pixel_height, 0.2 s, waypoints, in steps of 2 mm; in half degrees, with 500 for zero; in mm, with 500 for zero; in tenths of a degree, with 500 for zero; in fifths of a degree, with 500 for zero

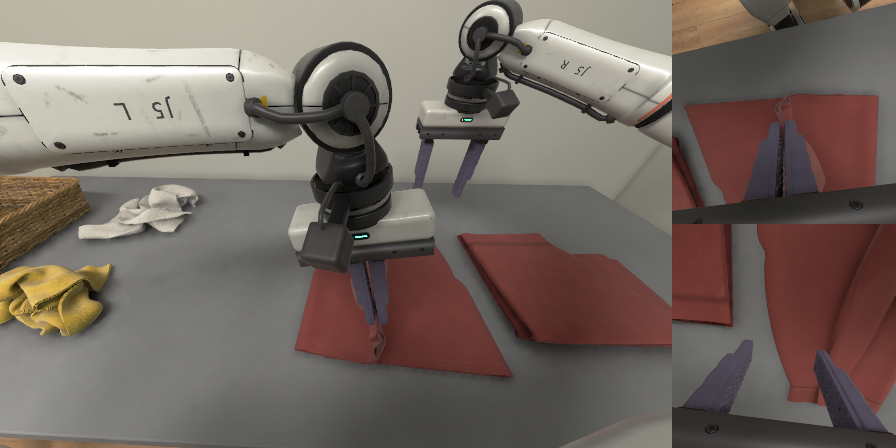R 210 245 443, 2 99 13, -100 1 8, 70. L 53 285 184, 20 98 -1, -98 20 7, 4. Base. Head -20 37. Camera 1182, 0 60 80, 100 0 0

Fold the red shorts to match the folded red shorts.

R437188468 L369310448500497500496 B500500486 E500500
